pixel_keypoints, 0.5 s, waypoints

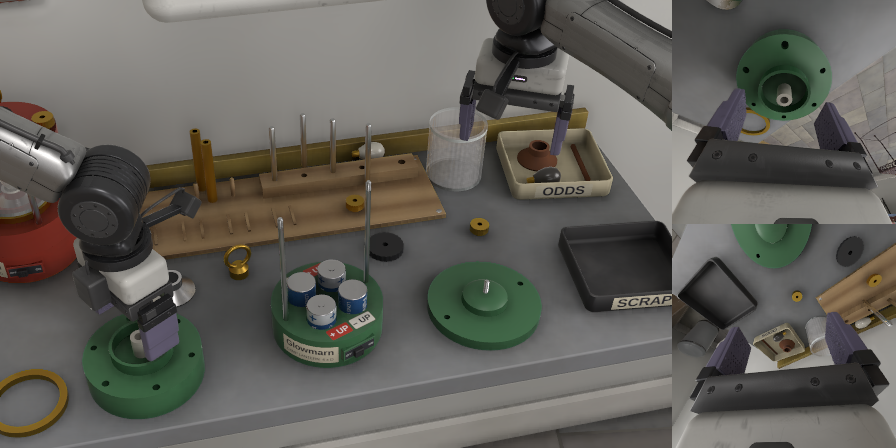R 206 -109 1040, 0 76 65, -96 -18 22, 94. L -218 103 963, 1 76 65, 70 46 -54, 86. Base. Camera 786, 0 -76 -65

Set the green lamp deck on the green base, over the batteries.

R687223500 L286558528332714526277639524 B500500500
